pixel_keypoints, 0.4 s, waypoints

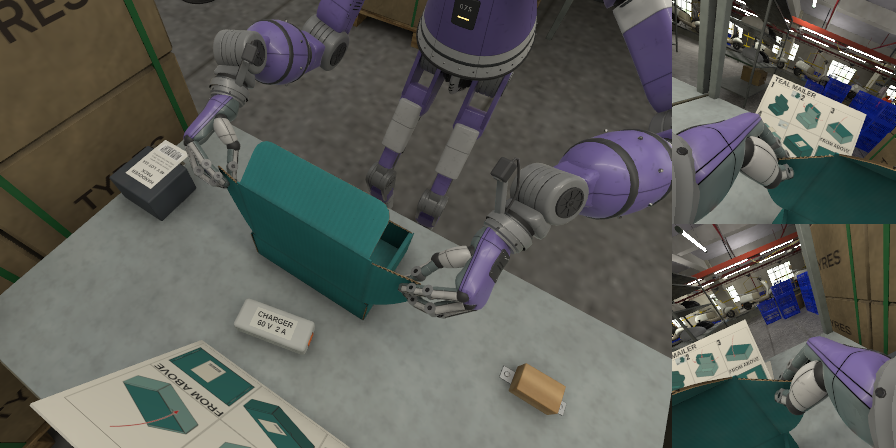R -183 -75 616, 36 93 12, -89 38 -25, 0, tips 15 39 123, 21 50 125, 6 52 124, -13 55 122. L 104 89 524, -83 24 51, 7 -86 51, 0, tips 15 -39 124, 21 -49 125, 5 -52 125, -13 -54 122. Base. Camera 702, 2 -51 -86

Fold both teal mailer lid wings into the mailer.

R389318518406425507393427512t505534481i498478488m499490495r501493497 L652521553570568516576586517t506461477i498524487m500511494r501506497 B500500500
